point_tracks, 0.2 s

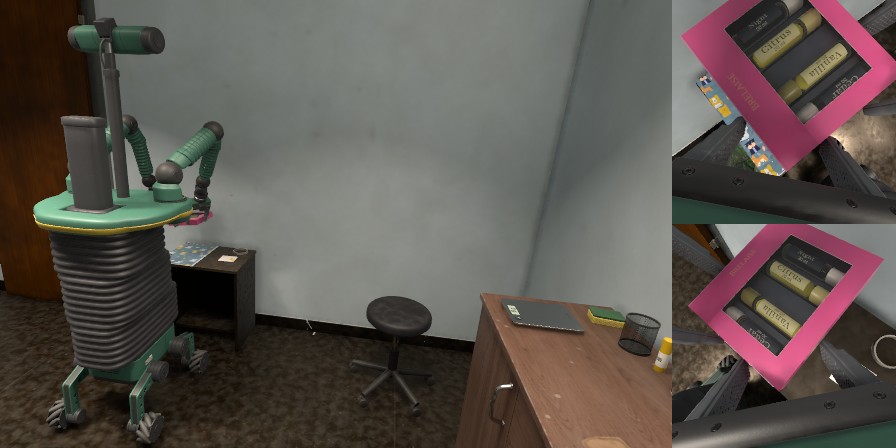R -771 -21 2188, -33 76 56, 72 -18 67, 91. L -903 -13 2210, 30 82 48, 51 29 -81, 94. Base. Camera 1453, 6 -95 -30
0: (198.4, 202.1, 2.120)
1: (185.6, 221.0, 2.151)
2: (204.8, 217.6, 2.225)
10: (162.0, 202.5, 2.152)
11: (174.9, 223.7, 2.164)
12: (171.2, 217.9, 2.256)
base: (0.000, 0.000, 0.000)

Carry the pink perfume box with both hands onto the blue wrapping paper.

0: (198.1, 205.5, 2.127)
1: (185.3, 224.2, 2.156)
2: (203.8, 220.8, 2.230)
10: (162.6, 205.9, 2.157)
11: (175.5, 226.9, 2.169)
12: (172.1, 221.1, 2.260)
